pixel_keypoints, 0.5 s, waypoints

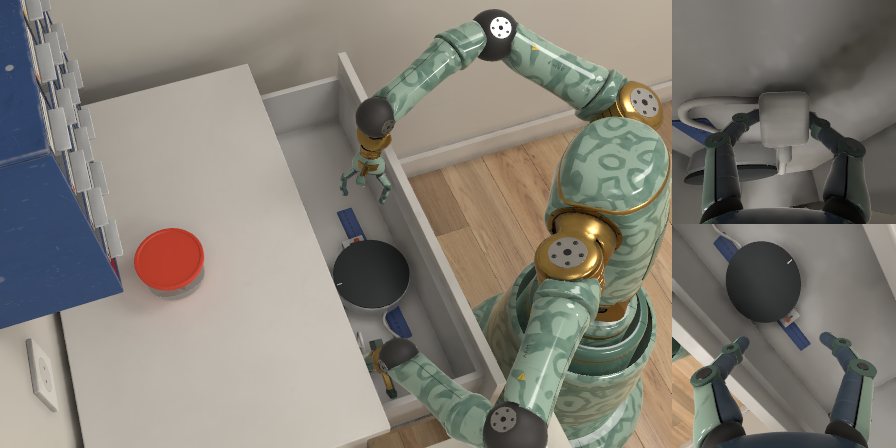R 50 -51 1390, -9 72 69, -97 -22 10, 56, tips 0 -33 96, 0 34 97. L 55 253 1408, -27 20 94, -92 22 -32, 31, tips 0 21 96, 0 -21 97. Camera 1357, 0 -52 -85

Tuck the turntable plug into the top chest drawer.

R535378500546463500507450500t500500500 L550691498520706499538697496t500482494i500527489
